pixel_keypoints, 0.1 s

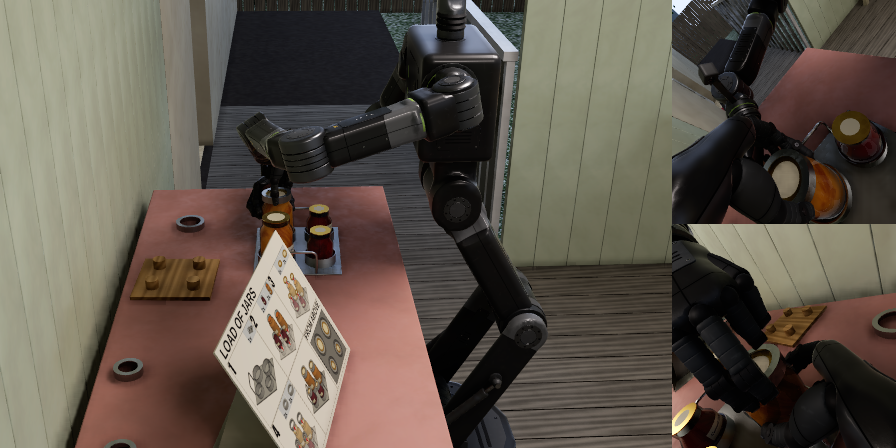R -148 -38 2218, 37 74 -56, -91 17 -37, 70, tips 15 10 125, 23 97 125, 6 95 125, -11 42 56, -22 41 51. L -141 -77 2183, -1 90 43, -29 41 -87, 64, tips 21 -4 124, 25 -81 126, 6 -85 125, -10 -43 56, -22 -42 51. Base. Camera 1026, 1 -90 -44

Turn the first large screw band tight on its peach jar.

R427428499455474498428482500t502528495i499482501m501484498r500500500l501499501 L441385501437463501449441503t499500500i500499500m501499500r500500500l500500500 B500500500
